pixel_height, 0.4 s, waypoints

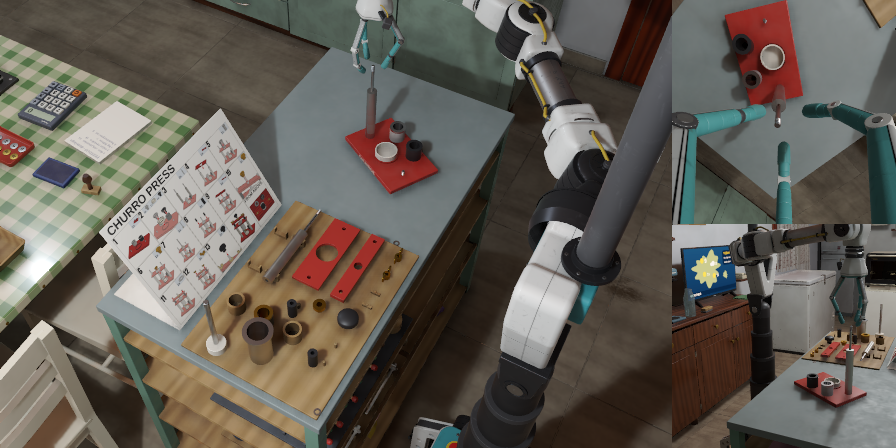R 83 1185 1439, -1 100 -1, -98 -1 21, 47, tips 0 -30 200, 26 15 199, -26 15 200. Base. Camera 1461, 0 78 62, 100 0 0

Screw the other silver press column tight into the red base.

R353095247495428506501t500500501i500500500m500500500 B500500500
